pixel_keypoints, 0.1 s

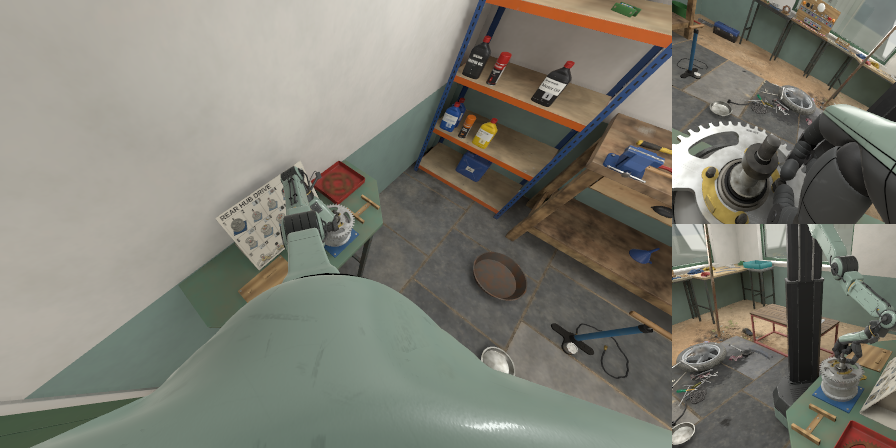R -29 11 998, 16 50 85, 63 61 -48, 1, tips 22 42 129, 24 69 131, 8 54 76, -13 51 68. Base. Head -3 58. Camera 992, 0 -53 -85

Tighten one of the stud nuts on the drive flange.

R486478497490498501495504496t500499500i500501500m500500500r500499500 B500500500
